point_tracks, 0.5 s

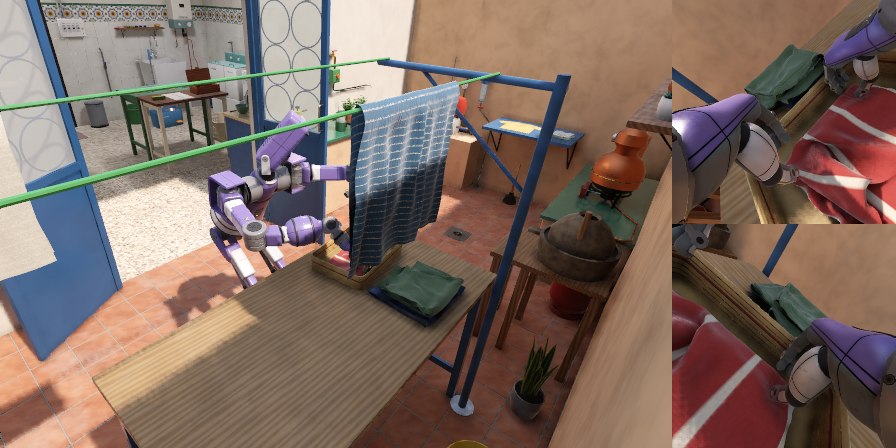R 103 177 1605, 15 89 43, 92 4 -40, 22, tips 15 27 124, 21 65 125, 4 65 125, -12 65 122. L 162 33 1716, 0 89 47, -61 -37 70, 35, tips 15 -22 124, 21 -72 126, 4 -72 126, -13 -72 122. Base. Camera 995, 4 -87 -50
0: (356.3, 240.5, 1.553)
1: (355.1, 265.4, 1.613)
2: (364.8, 266.3, 1.596)
3: (0.015, 0.027, 0.124)
4: (0.021, 0.065, 0.125)
5: (0.004, 0.065, 0.125)
6: (-0.012, 0.065, 0.122)
10: (373.0, 205.7, 1.660)
11: (367.6, 228.0, 1.735)
12: (376.0, 232.8, 1.697)
13: (0.015, -0.022, 0.124)
14: (0.021, -0.072, 0.126)
15: (0.004, -0.072, 0.126)
16: (-0.013, -0.072, 0.122)
base: (0.000, 0.000, 0.000)

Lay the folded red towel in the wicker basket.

0: (354.4, 230.1, 1.533)
1: (352.8, 255.8, 1.593)
2: (362.5, 256.5, 1.578)
3: (0.015, 0.029, 0.124)
6: (-0.012, 0.066, 0.122)
10: (373.0, 205.8, 1.660)
11: (367.6, 228.1, 1.735)
12: (375.9, 232.8, 1.697)
13: (0.015, -0.022, 0.125)
14: (0.021, -0.071, 0.126)
15: (0.004, -0.071, 0.125)
